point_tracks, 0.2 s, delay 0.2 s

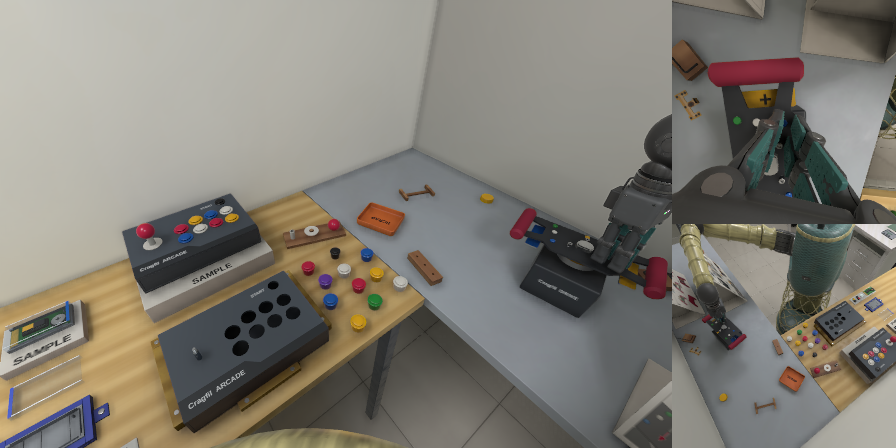R 538 63 577, 6 82 57, -89 30 -35, 13. Base. Camera 576, 0 -76 -65
0: (645.4, 202.1, 0.508)
1: (617.0, 252.5, 0.582)
2: (607.5, 258.3, 0.571)
base: (0.000, 0.000, 0.000)

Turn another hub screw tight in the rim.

0: (645.6, 201.3, 0.510)
1: (612.2, 247.6, 0.592)
2: (614.8, 256.6, 0.574)
